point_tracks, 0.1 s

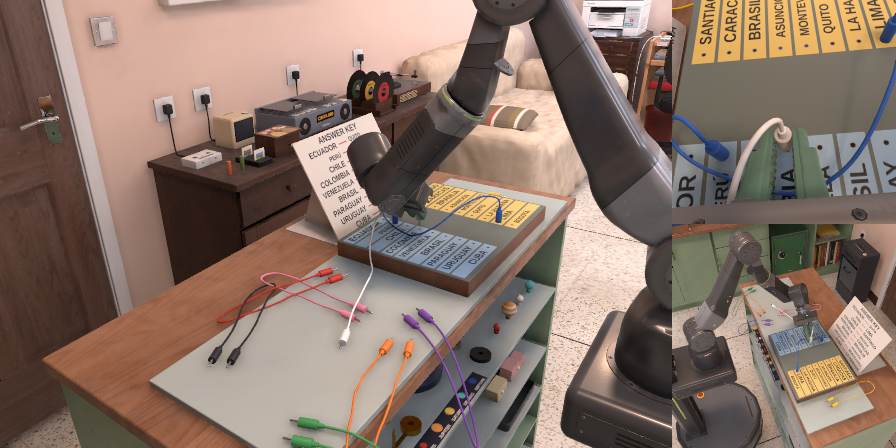R 165 -25 1146, 46 38 80, 80 23 -56, 12. Base. Camera 562, -4 -90 -43
0: (394.3, 185.2, 1.049)
1: (409.6, 209.3, 1.155)
2: (423.2, 212.6, 1.137)
base: (0.000, 0.000, 0.000)

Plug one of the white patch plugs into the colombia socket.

0: (394.4, 186.3, 1.050)
1: (412.0, 210.9, 1.152)
2: (420.8, 213.0, 1.141)
